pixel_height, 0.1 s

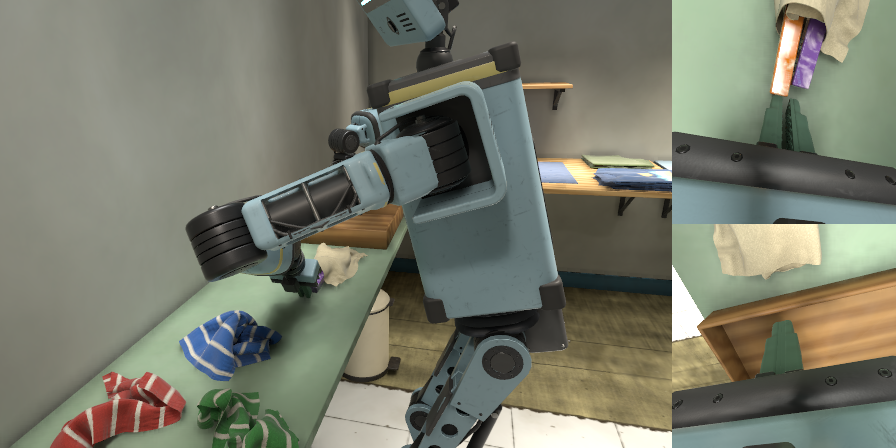R 15 429 1395, -1 100 1, -96 -1 28, 0. L -93 530 1052, 17 82 55, 96 0 -29, 6. Base. Camera 548, -1 32 95, 100 3 0

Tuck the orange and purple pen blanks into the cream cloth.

R344209119 L304290018500500500502 B500500500
